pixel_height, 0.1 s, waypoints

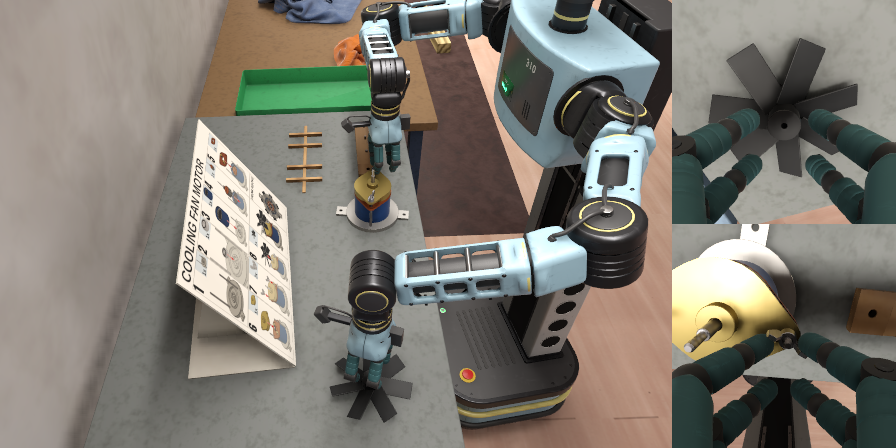R 83 758 952, 0 100 0, -13 0 99, 16, tips 18 -14 131, 19 18 132, -19 12 130, -19 -13 130. L 34 803 471, 0 100 0, 34 0 94, 32, tips 19 24 131, 19 -24 131, -19 -24 131, -19 24 131. Base. Camera 866, -2 70 71, 100 3 0

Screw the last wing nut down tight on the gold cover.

R382155153500492500498t500499500i500498499m500503501r500498500 L370366062500499500499t500500499i500500500m500500500r500500500 B501500500
